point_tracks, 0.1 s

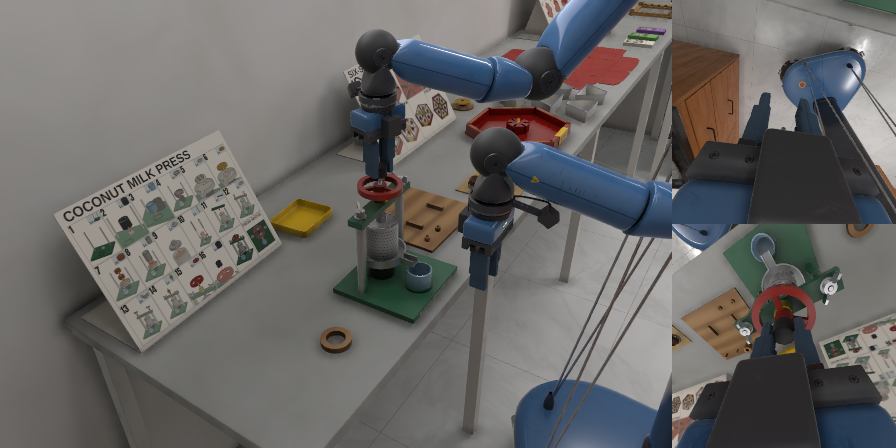R 83 -108 1137, 6 84 54, -79 37 -49, 26. L 247 84 988, 5 84 53, 57 -46 68, 34. Base. Camera 788, -6 -84 -54
0: (377.2, 107.6, 1.072)
1: (387.3, 162.8, 1.148)
2: (369.1, 170.5, 1.126)
10: (489.1, 212.0, 0.924)
11: (489.1, 265.1, 1.006)
12: (476.3, 282.1, 0.969)
base: (0.000, 0.000, 0.000)

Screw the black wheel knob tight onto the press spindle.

0: (377.1, 109.8, 1.075)
1: (384.8, 165.8, 1.148)
2: (371.5, 171.4, 1.131)
